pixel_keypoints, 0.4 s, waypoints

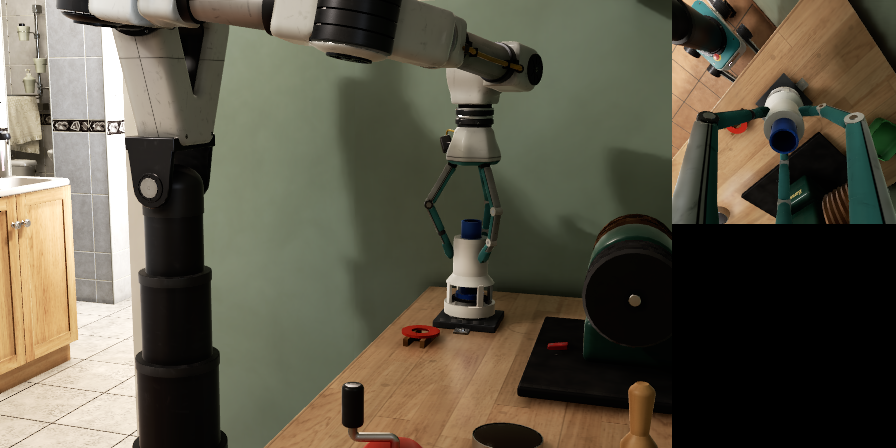R 218 46 1364, 0 99 16, 100 2 -9, 49, tips 0 -31 198, 27 16 199, -27 16 199. Camera 384, 0 -99 -16

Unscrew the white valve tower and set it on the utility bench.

R636285475617400468649399484t500519495i477485492m522485492
